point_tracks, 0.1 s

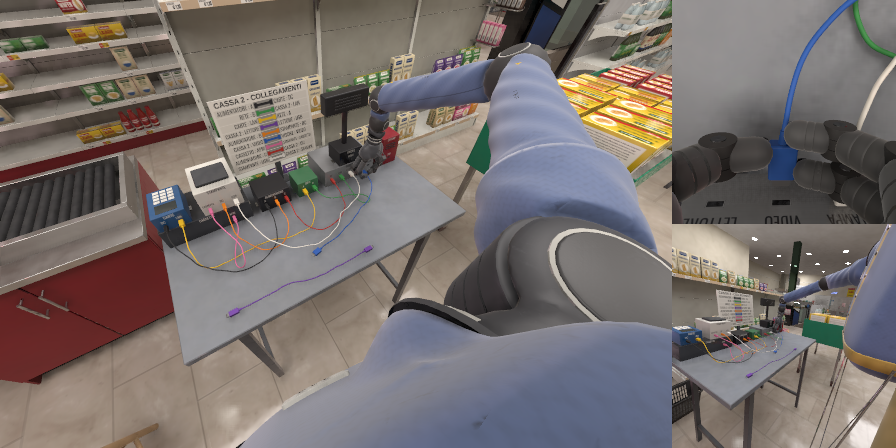R 137 -232 1167, -11 62 77, -86 33 -39, 11, tips 0 -20 158, 15 9 160, -15 18 160. Base. Head -36 50. Camera 785, 0 -64 -77
0: (369.8, 152.1, 1.075)
1: (366.9, 172.8, 1.173)
2: (361.6, 174.5, 1.161)
3: (0.000, -0.020, 0.158)
4: (0.015, 0.009, 0.160)
5: (-0.015, 0.018, 0.160)
base: (0.000, 0.000, 0.000)
head: (-0.630, 0.868)

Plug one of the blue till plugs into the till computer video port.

0: (367.6, 150.9, 1.080)
1: (363.9, 171.8, 1.178)
2: (360.5, 172.9, 1.170)
3: (0.000, -0.007, 0.151)
4: (0.015, -0.001, 0.154)
5: (-0.015, 0.007, 0.154)
